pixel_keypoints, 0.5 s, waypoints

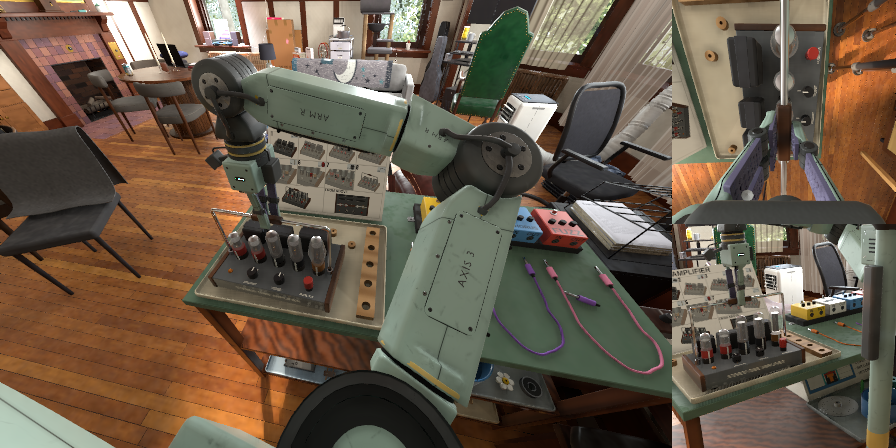R -148 -14 481, 0 73 69, -23 67 -71, 15. Base. Camera 536, 0 -72 -69

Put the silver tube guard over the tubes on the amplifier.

R416419511433487504428499517 B500500500
